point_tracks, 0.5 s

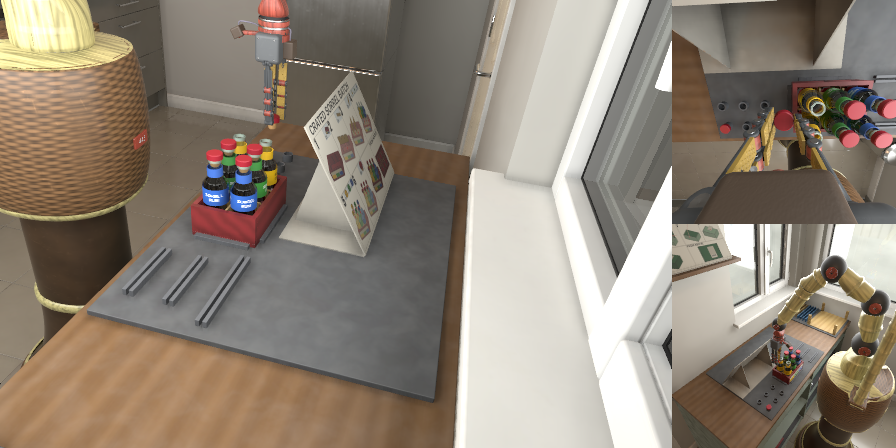R -143 -250 1171, -8 84 54, -23 51 -83, 31. Base. Camera 649, 9 -84 -53
0: (272.3, 57.8, 1.106)
1: (275.1, 107.9, 1.192)
2: (267.6, 115.5, 1.150)
base: (0.000, 0.000, 0.000)

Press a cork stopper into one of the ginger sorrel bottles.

0: (266.4, 63.8, 1.052)
1: (267.1, 118.4, 1.124)
2: (263.8, 121.6, 1.107)
